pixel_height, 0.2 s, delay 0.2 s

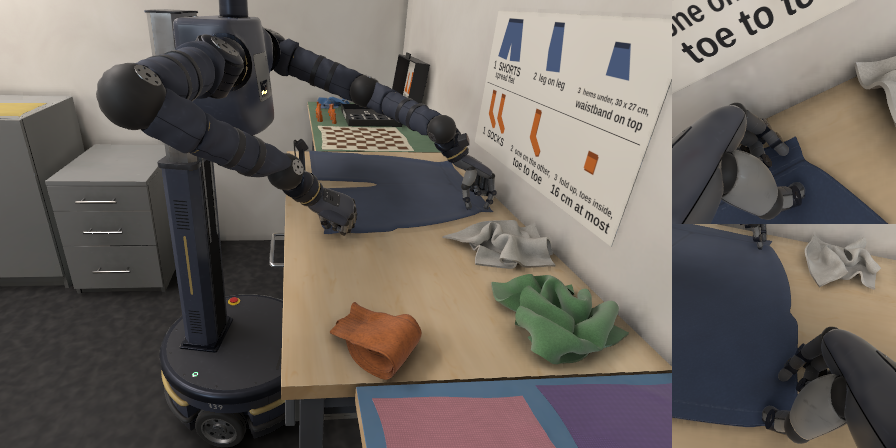R 23 467 931, 3 88 47, 100 -1 -6, 18, tips 16 23 125, 15 69 126, 7 43 74, -10 40 66, -21 39 59. L 395 466 1081, 3 97 -26, -99 0 -12, 19, tips 15 -24 125, 15 -72 126, 6 -43 74, -10 -40 66, -22 -39 60. Base. Camera 624, 2 45 89, 100 -4 0

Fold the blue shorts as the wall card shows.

R340225155500500500489t498507500i500490500m500500500r500500500l500500500 L474204156500500501489t500492500i501509500m500500500r500500499l500500500 B500500500
